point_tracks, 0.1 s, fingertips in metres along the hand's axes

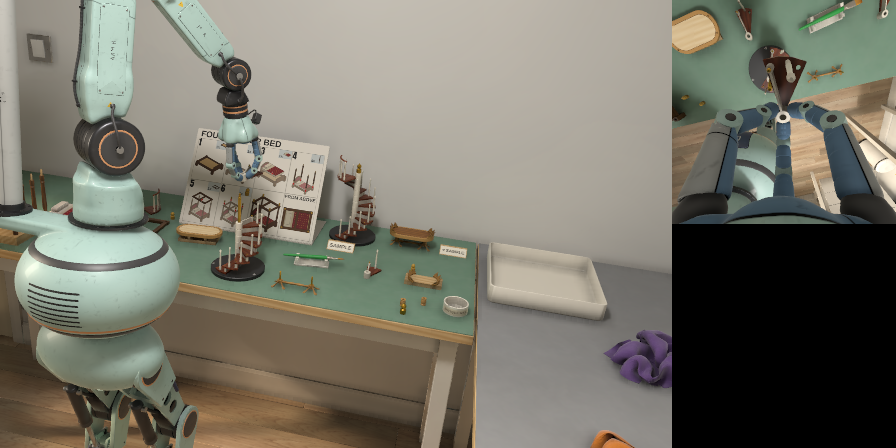R -231 -125 1573, 4 89 45, 58 35 -73, 12, tips 0 -15 146, 11 6 147, -12 6 146. Base. Camera 795, 8 -92 -39
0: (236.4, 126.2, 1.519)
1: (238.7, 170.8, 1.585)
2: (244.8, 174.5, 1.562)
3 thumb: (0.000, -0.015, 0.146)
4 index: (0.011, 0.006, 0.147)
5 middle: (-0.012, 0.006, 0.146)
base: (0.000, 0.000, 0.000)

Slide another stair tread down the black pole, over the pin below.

0: (224.9, 119.8, 1.525)
1: (222.8, 165.8, 1.581)
2: (227.5, 168.1, 1.568)
3 thumb: (0.000, -0.002, 0.140)
4 index: (-0.004, -0.004, 0.137)
5 middle: (0.003, -0.003, 0.137)
